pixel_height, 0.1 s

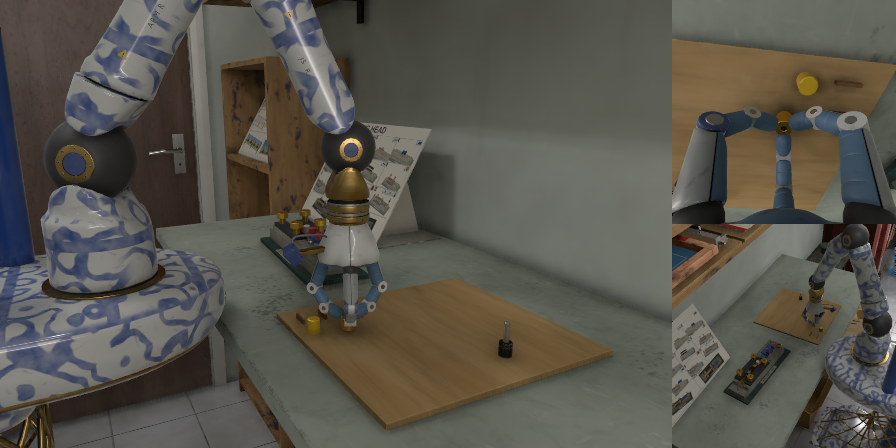R 15 325 731, 0 100 -1, -4 0 100, 15, tips 0 -16 132, 13 7 132, -13 7 132. Base. Camera 351, 0 24 97, 100 1 0

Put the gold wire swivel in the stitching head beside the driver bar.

R347306046500498500485t500504498i494497496m506497496
